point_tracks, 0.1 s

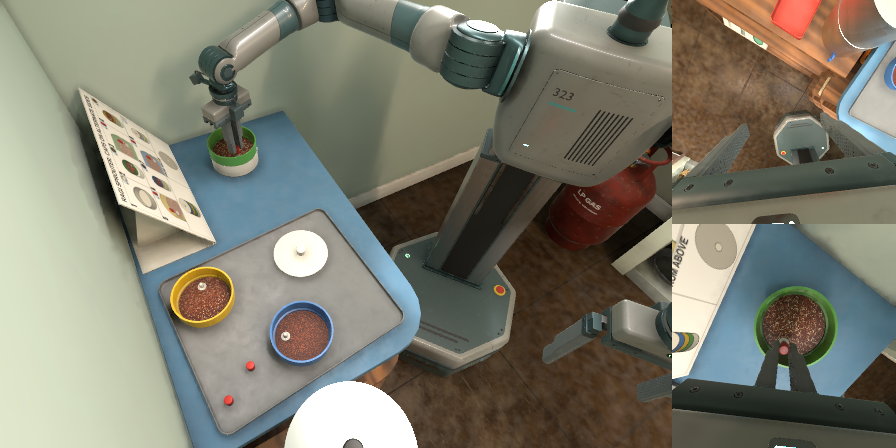R -292 -226 1128, -5 57 82, 59 -64 49, 16. L 394 224 587, -6 58 82, -92 -34 18, 128. Base. Camera 902, 6 -58 -81
0: (227.5, 111.8, 1.030)
1: (230.0, 148.7, 1.119)
2: (239.0, 141.8, 1.137)
10: (653.9, 346.2, 0.489)
11: (546.2, 351.7, 0.600)
12: (648.2, 392.0, 0.574)
base: (0.000, 0.000, 0.000)

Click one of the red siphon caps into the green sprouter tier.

0: (228.5, 116.1, 1.042)
1: (232.7, 150.7, 1.134)
2: (237.7, 147.0, 1.144)
10: (653.9, 346.2, 0.489)
11: (546.2, 351.8, 0.600)
12: (648.4, 392.1, 0.574)
